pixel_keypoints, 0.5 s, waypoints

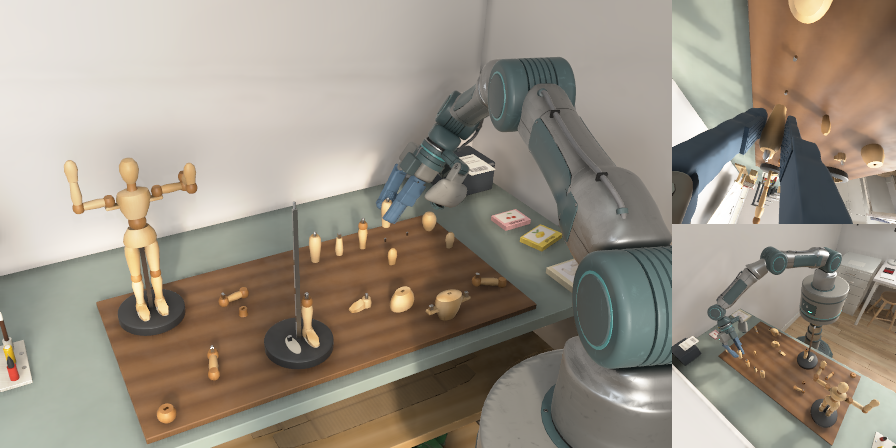R 113 -18 1515, -53 79 30, 39 54 -74, 22. Camera 844, 0 -86 -51

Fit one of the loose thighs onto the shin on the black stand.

R573438380534509383542526383
